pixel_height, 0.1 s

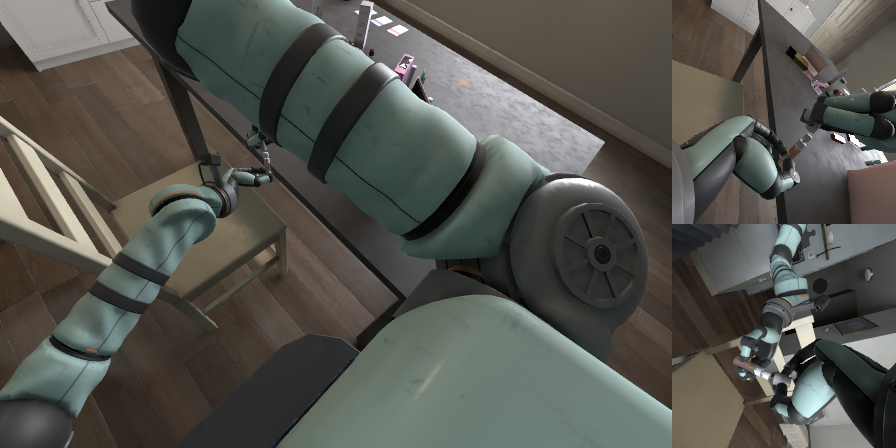R -97 403 407, -46 87 18, -72 -24 -65, 0, tips 13 29 89, 16 47 91, 6 38 53. L -74 446 379, 86 19 47, 50 -52 -70, 0, tips 15 -29 91, 15 -46 93, 5 -38 53. Camera 541, 11 85 51, 99 -13 0

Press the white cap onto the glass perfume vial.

R259145138498501501499t504520487i504482487m500500501 L270172096502499499499t502489495i503511494
